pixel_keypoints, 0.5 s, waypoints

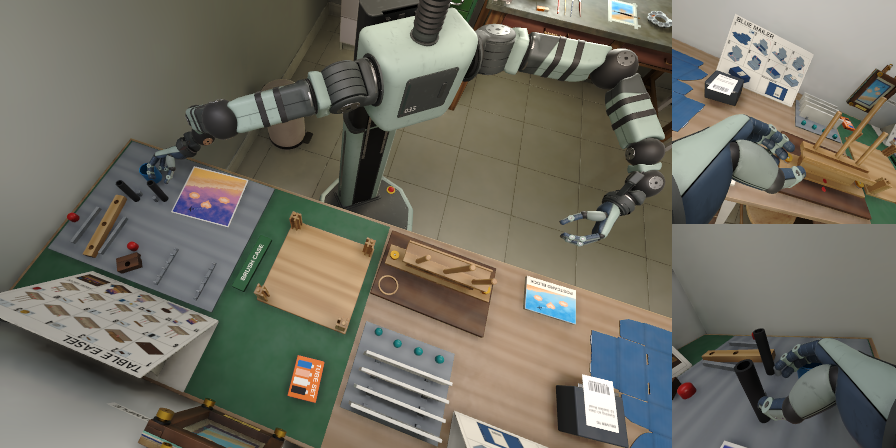R -559 -146 1016, -32 94 11, -94 -33 11, 36, tips 13 15 104, 20 64 105, 5 64 105, -8 34 55. L 574 12 800, -94 9 33, -4 -99 16, 20, tips 12 -23 105, 18 -55 105, 3 -55 105, -10 -56 102. Base. Camera 962, 3 -42 -91

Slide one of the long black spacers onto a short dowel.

R332394506332453504313443505t500501500i500500500m500500500r500500501 L786499500726496499729515501t500500500i500500500m500501500r500500500 B500500500
